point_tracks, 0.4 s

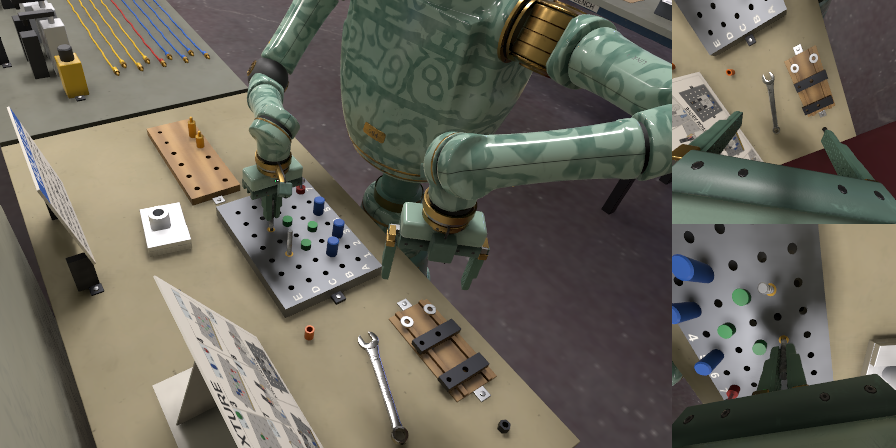R -135 -24 1076, -11 71 69, -84 31 -45, 8. L 136 76 770, -9 71 70, 99 13 -1, 110. Base. Camera 1681, 10 -71 -69
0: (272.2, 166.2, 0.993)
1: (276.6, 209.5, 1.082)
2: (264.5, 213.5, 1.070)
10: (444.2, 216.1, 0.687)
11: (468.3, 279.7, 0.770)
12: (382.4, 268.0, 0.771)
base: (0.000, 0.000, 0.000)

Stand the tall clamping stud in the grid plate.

0: (272.7, 167.9, 0.997)
1: (275.6, 213.0, 1.081)
2: (266.0, 213.2, 1.077)
10: (444.1, 216.0, 0.687)
11: (468.2, 279.5, 0.770)
12: (382.4, 267.9, 0.771)
